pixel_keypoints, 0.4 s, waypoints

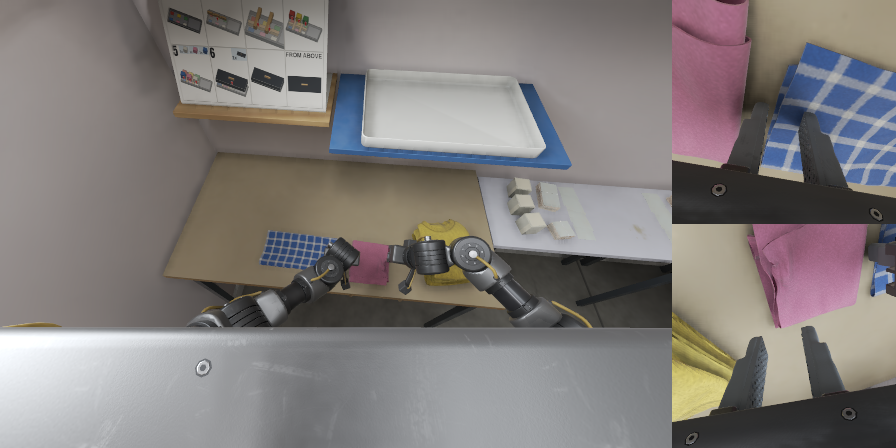R 187 100 786, -13 12 98, -98 -18 -11, 30. L 18 122 906, 0 19 98, -99 -11 2, 27. Base. Head 0 60. Camera 1621, 0 -50 -87

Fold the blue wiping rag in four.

R576547501567549501552545501 L504548504499550503509551503 B500500500 E500499
